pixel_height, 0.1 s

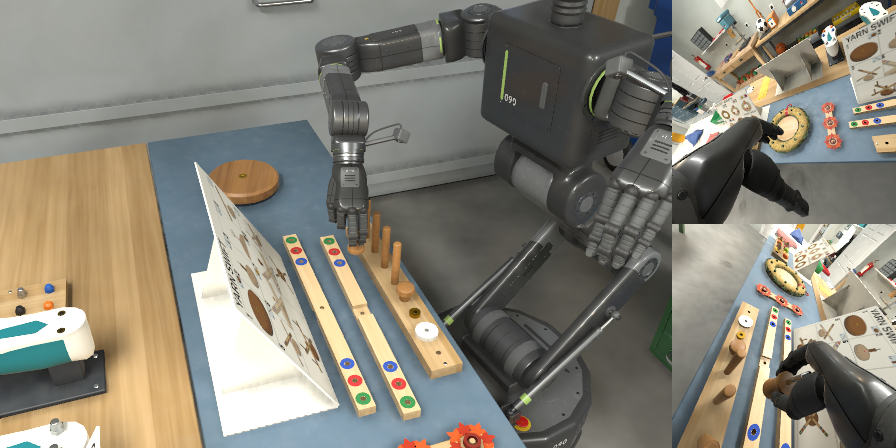R 41 719 984, 0 100 0, 1 0 -100, 20, tips 16 29 124, 23 64 125, 7 64 126, -10 43 56, -22 42 51. L 361 468 651, -1 100 0, 70 0 71, 96, tips 15 12 123, 21 -106 124, 4 -106 125, -13 -107 122, -28 -104 102. Base. Camera 852, 0 58 82, 100 0 0

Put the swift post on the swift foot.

R338218136500499500485t502527490i498487496m499485494r500500500l500500500 L618230384500500500500 B500500500
